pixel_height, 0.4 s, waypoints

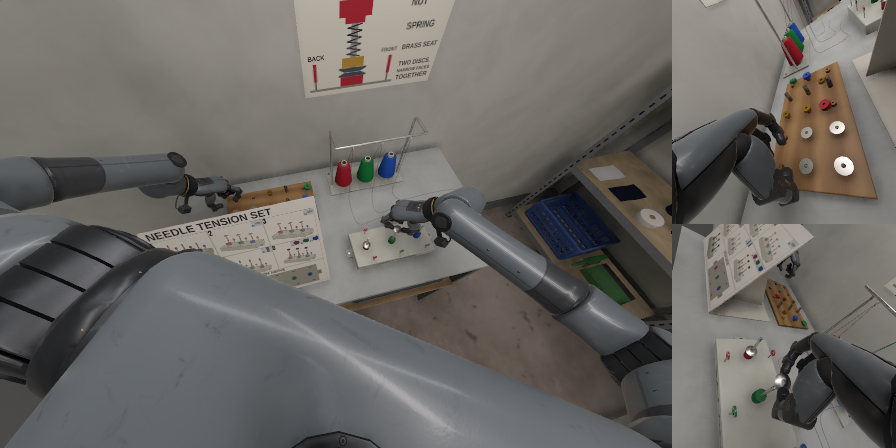R 188 623 315, 0 100 0, -86 1 51, 8, tips 17 28 108, 25 62 109, 6 44 68, -13 41 60. L -374 664 435, 1 100 0, -72 1 -69, 19, tips 18 -22 108, 26 -71 109, 6 -44 75, -13 -40 67. Base. Head 22 62. Camera 741, 0 88 47, 100 0 0

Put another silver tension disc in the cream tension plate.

R396229109500500500492t501502499i500496499m500500500r500500500 L229204064501500501500t500500500i500501499m500500500r500500500 B500500500
